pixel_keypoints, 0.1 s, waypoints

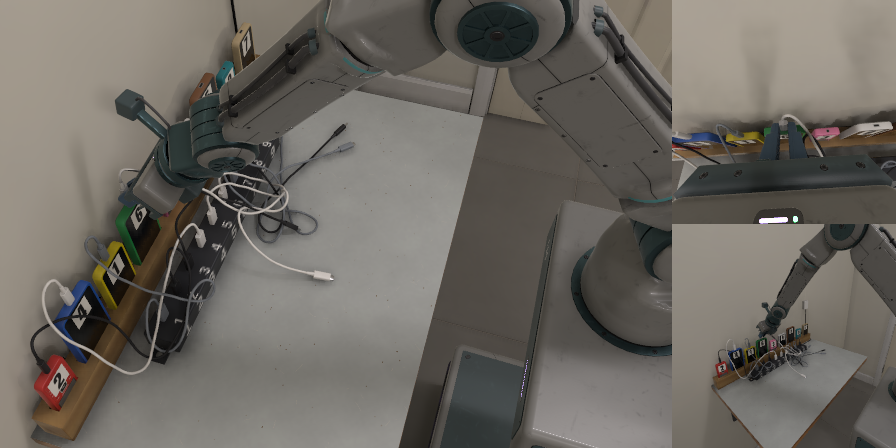R -266 -41 911, -65 26 71, 29 -78 55, 11. Base. Camera 891, -1 -58 -81

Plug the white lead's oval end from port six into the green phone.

R342410502294462505301445499 B500500500
